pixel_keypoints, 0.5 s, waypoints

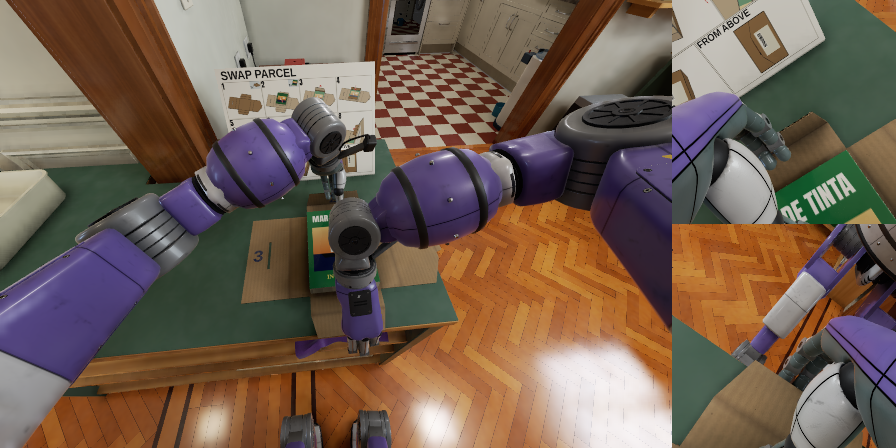R 51 181 440, -1 43 90, 13 89 -43, 58, tips 15 10 124, 21 83 125, 4 83 125, -12 84 122. L 8 -56 554, 14 81 57, 5 57 -82, 57, tips 15 -10 124, 21 -82 125, 4 -83 125, -12 -83 121. Base. Camera 475, 0 -61 -79

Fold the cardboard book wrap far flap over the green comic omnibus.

R534628500521607497528665504t500500500i499499501m500499500r500501500 L495394570503470570501451553t500500500i500500500m500500500r500499500 B500500500
